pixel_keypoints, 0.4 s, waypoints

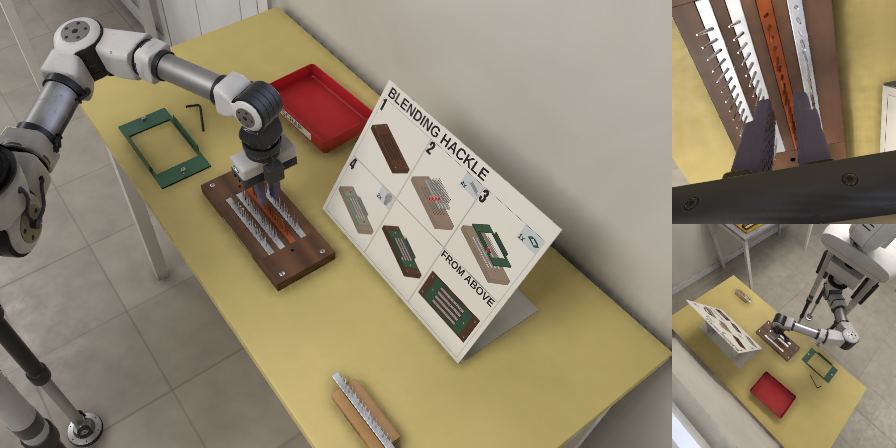R -130 -54 1238, -1 63 78, 82 -45 36, 17. Base. Camera 1008, 0 -63 -78

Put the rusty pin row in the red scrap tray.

R429413526426480525440470523 B500500500
